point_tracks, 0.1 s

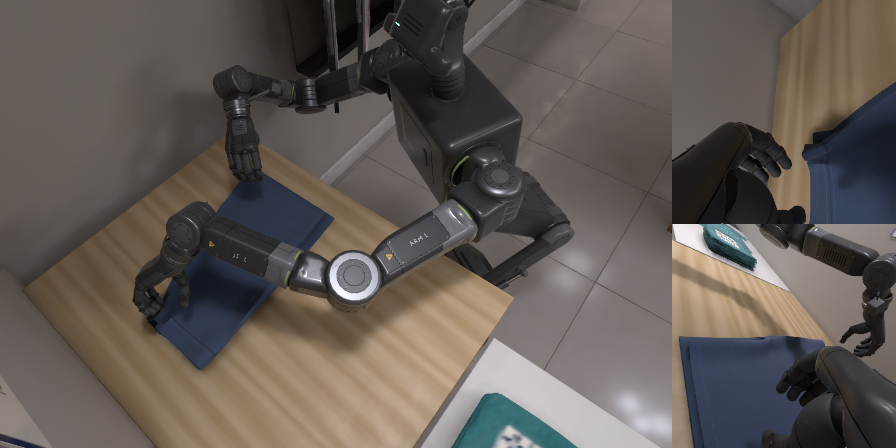R -197 -133 1148, 16 76 63, 10 62 -78, 39, tips 15 20 124, 21 74 125, 4 74 125, -13 75 122, -28 77 109. L -344 160 944, 8 84 54, 99 -3 -10, 39, tips 14 -20 124, 21 -74 125, 4 -74 125, -13 -75 122, -28 -76 109. Base. Camera 1110, -6 -58 -81
0: (243.5, 127.8, 1.073)
1: (257.4, 164.2, 1.171)
2: (256.5, 176.6, 1.125)
3: (0.015, 0.020, 0.124)
4: (0.021, 0.074, 0.125)
5: (0.004, 0.074, 0.125)
6: (-0.013, 0.075, 0.122)
7: (-0.028, 0.077, 0.109)
10: (152.2, 253.9, 0.879)
11: (183.2, 299.9, 0.941)
12: (155.9, 300.4, 0.947)
13: (0.014, -0.020, 0.124)
14: (0.021, -0.074, 0.125)
15: (0.004, -0.074, 0.125)
16: (-0.013, -0.075, 0.122)
17: (-0.028, -0.076, 0.109)
base: (0.000, 0.000, 0.000)

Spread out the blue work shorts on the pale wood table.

0: (243.7, 128.3, 1.071)
1: (257.5, 164.8, 1.169)
2: (256.7, 177.4, 1.122)
3: (0.015, 0.019, 0.124)
10: (153.4, 253.5, 0.878)
11: (184.7, 299.3, 0.940)
12: (157.0, 299.8, 0.946)
13: (0.015, -0.019, 0.124)
14: (0.021, -0.075, 0.125)
16: (-0.013, -0.075, 0.121)
17: (-0.028, -0.077, 0.109)
